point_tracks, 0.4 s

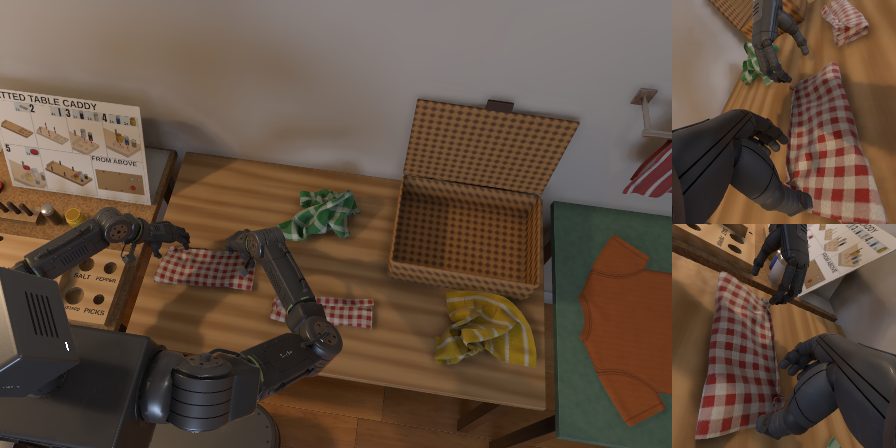R -250 89 1474, -4 52 85, -76 -57 32, 57, tips 13 4 104, 18 74 105, 3 74 105, -11 74 103, -23 75 92. L -435 71 1482, 0 53 85, -91 35 -21, 59, tips 13 -3 104, 18 -75 106, 3 -75 106, -10 -75 102, -23 -77 91. Base. Camera 1420, 1 -45 -89
0: (235.5, 233.4, 1.372)
1: (251.0, 265.0, 1.462)
2: (230.5, 248.0, 1.486)
3: (0.013, 0.004, 0.104)
4: (0.018, 0.074, 0.105)
5: (0.003, 0.074, 0.105)
6: (-0.011, 0.074, 0.103)
7: (-0.023, 0.075, 0.092)
10: (159.4, 226.1, 1.380)
11: (156.9, 254.9, 1.473)
12: (185.9, 244.4, 1.490)
13: (0.013, -0.003, 0.104)
14: (0.018, -0.075, 0.106)
15: (0.003, -0.075, 0.106)
16: (-0.010, -0.075, 0.102)
17: (-0.023, -0.077, 0.091)
base: (0.000, 0.000, 0.000)

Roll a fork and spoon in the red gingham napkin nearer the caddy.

0: (232.4, 238.9, 1.358)
1: (245.1, 271.9, 1.446)
2: (231.0, 249.6, 1.477)
3: (0.013, 0.005, 0.104)
10: (159.7, 232.4, 1.365)
11: (159.3, 262.8, 1.457)
12: (185.6, 246.3, 1.481)
13: (0.013, -0.003, 0.105)
15: (0.003, -0.074, 0.105)
